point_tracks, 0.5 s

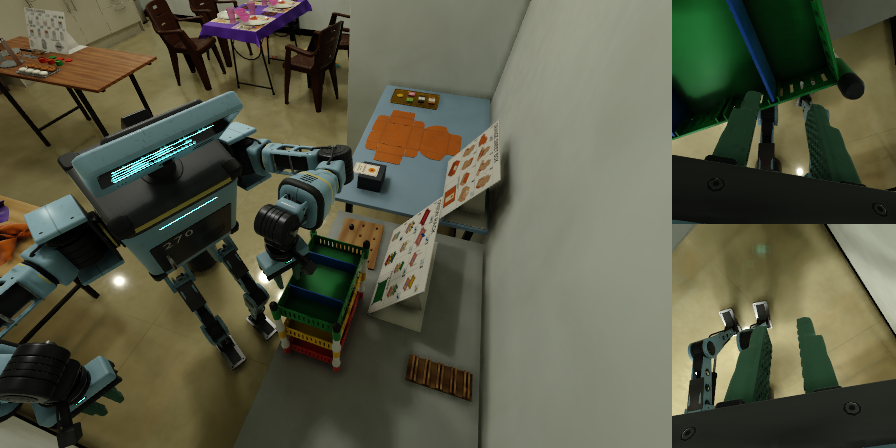R -456 360 633, 0 65 76, -70 54 -46, 22. L -121 140 797, 0 66 75, -80 45 -40, 37. Base. Camera 1070, 0 -66 -75
0: (70.0, 386.8, 0.542)
1: (118.8, 393.8, 0.642)
2: (97.3, 410.6, 0.623)
10: (281.5, 249.7, 0.707)
11: (277.5, 284.0, 0.786)
12: (296.8, 272.4, 0.808)
base: (0.000, 0.000, 0.000)

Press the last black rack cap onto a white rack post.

0: (70.1, 386.8, 0.542)
1: (118.9, 393.8, 0.643)
2: (97.4, 410.5, 0.623)
10: (315.8, 218.2, 0.769)
11: (309.1, 252.7, 0.848)
12: (326.2, 242.7, 0.871)
